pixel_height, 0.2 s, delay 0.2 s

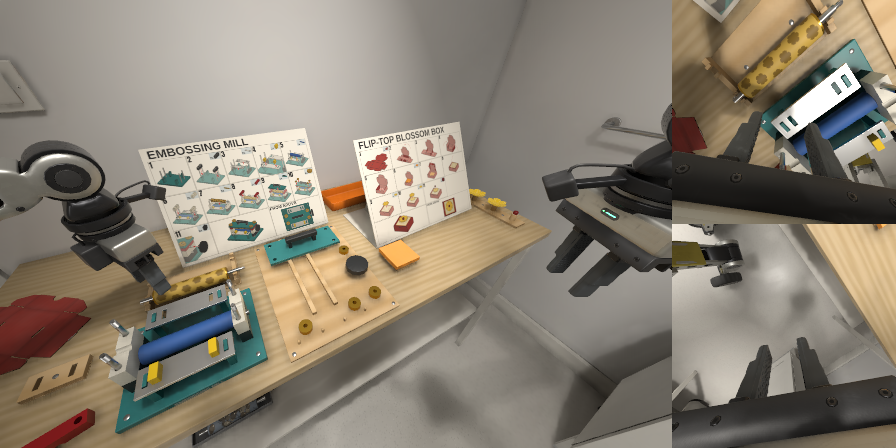R 329 249 206, 0 100 0, 0 0 100, 31. L -329 322 257, 0 100 1, 90 0 -44, 51. Base. Head 0 37. Camera 441, 0 61 80, 100 0 0

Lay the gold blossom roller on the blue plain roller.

R570275192 L166272102500533500500 E499500
